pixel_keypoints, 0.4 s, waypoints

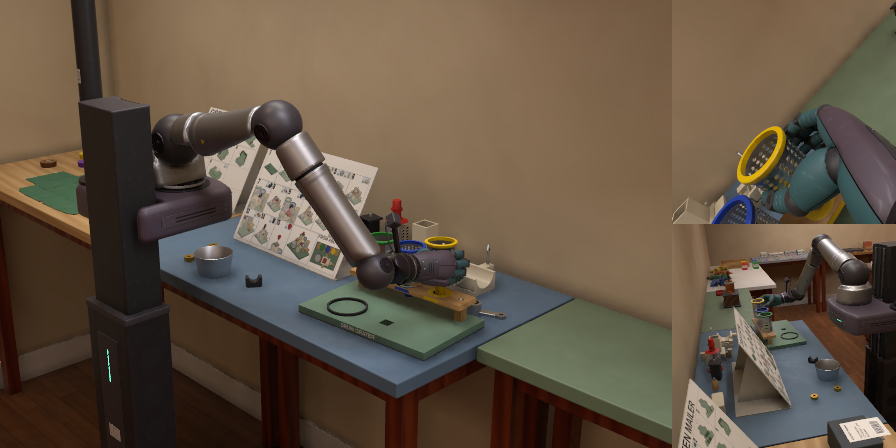R 233 69 2015, 21 -7 98, 98 4 -21, 56, tips 14 8 124, 21 78 126, 4 79 125, -12 78 121, -28 89 109. Base. Camera 1759, 0 -95 -32

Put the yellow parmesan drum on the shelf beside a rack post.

R598557501590546500618549502t501531496i500485497m500489497r500496500l500500500 B500499500
